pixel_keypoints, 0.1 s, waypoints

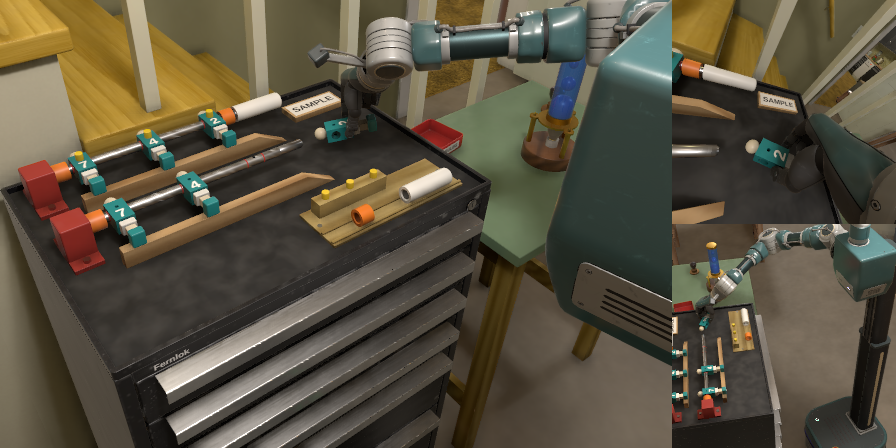R 21 -177 1152, -14 76 64, -15 -65 74, 15, tips 15 25 124, 15 64 125, 7 45 63, -10 42 56, -22 42 51. Base. Camera 651, 2 -77 -64

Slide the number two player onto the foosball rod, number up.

R519264489506359498507348489t501517496i503485495m500500500r500500500l500500500 B500500500
